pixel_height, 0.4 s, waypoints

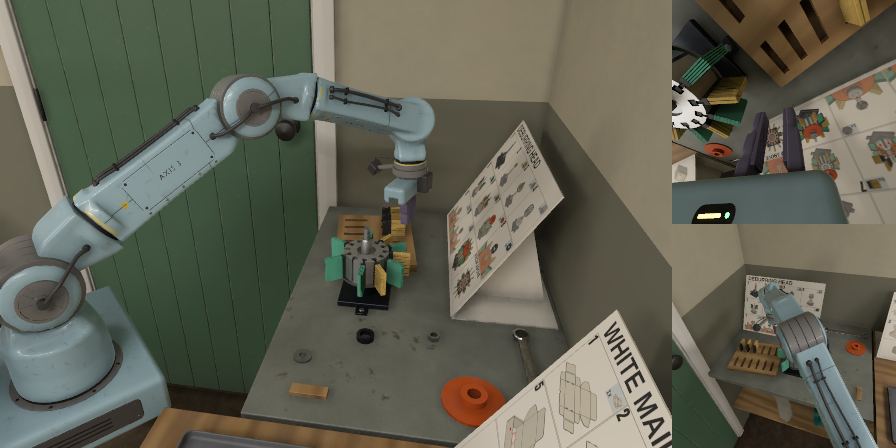R 147 477 926, 4 100 -3, 52 1 86, 18. Camera 606, -1 47 88, 100 1 0

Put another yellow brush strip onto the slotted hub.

R395200107500451494500
